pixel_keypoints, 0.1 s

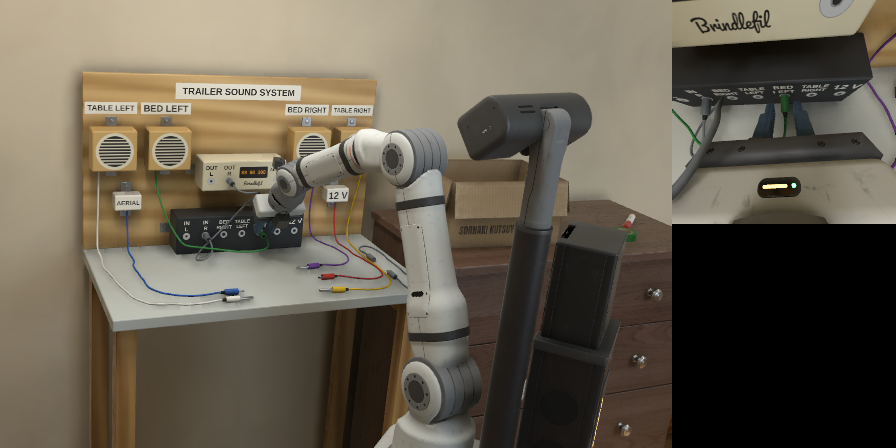R -165 8 1936, -37 48 80, 89 -6 45, 26. Base. Camera 686, 9 -95 -31

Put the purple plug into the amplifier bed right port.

R456451486426495482445492485 B500500500
